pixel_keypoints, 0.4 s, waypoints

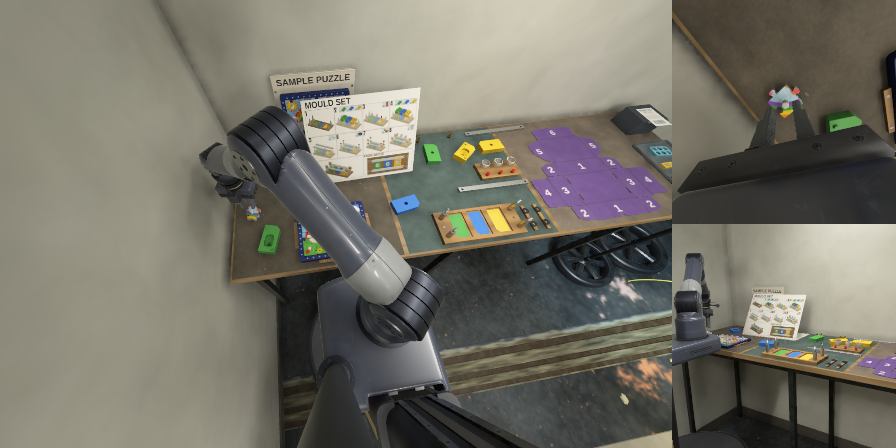R -314 -69 797, 1 46 89, 100 6 -4, 26. Base. Camera 732, 0 -47 -88

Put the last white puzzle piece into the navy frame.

R402450538 B500500500
